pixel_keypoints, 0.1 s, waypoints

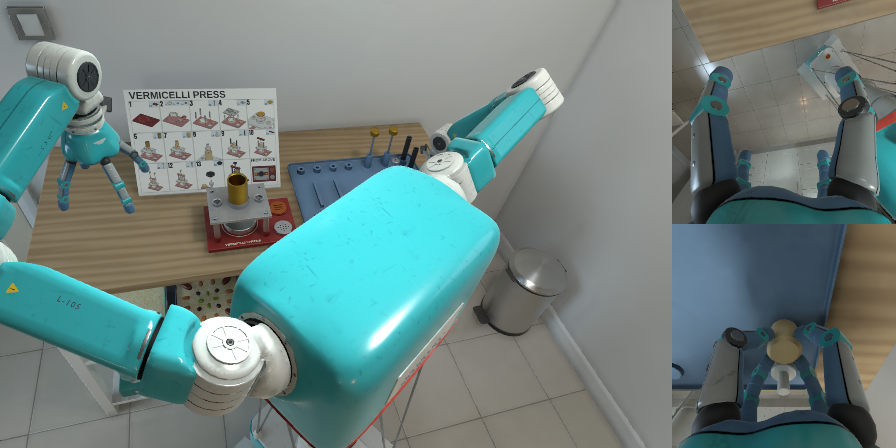R 283 -97 1393, -11 67 74, 87 43 -25, 36, tips 0 -24 124, 24 0 124, 0 26 124, -25 0 124. L -401 -68 770, -11 67 73, 67 -49 56, 126, tips 0 73 123, 73 0 123, 0 -73 123, -73 0 123. Base. Camera 973, 12 -67 -73

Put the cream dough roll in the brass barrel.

R599402488582442487593450490t500504499i497500498m500495498r505500498 L250355501 B501500500
